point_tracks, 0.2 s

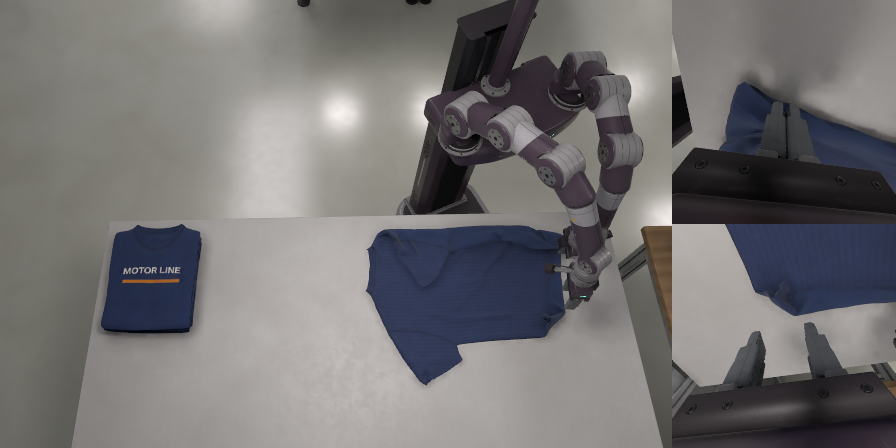R 669 209 1616, 6 54 84, 11 -84 53, 47. L 738 83 1831, 0 26 96, 0 96 -26, 6. Base. Camera 1732, -1 -43 -90
0: (581.0, 276.9, 1.515)
1: (569.5, 306.7, 1.598)
2: (567.0, 285.4, 1.634)
10: (577.2, 239.7, 1.715)
11: (562.4, 252.3, 1.827)
12: (561.5, 244.5, 1.834)
base: (0.000, 0.000, 0.000)

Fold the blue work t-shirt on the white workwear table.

0: (581.1, 276.9, 1.515)
1: (569.5, 306.7, 1.598)
2: (567.0, 285.5, 1.634)
10: (577.3, 239.8, 1.715)
11: (562.5, 252.2, 1.827)
12: (561.7, 244.7, 1.834)
base: (0.001, 0.000, 0.001)
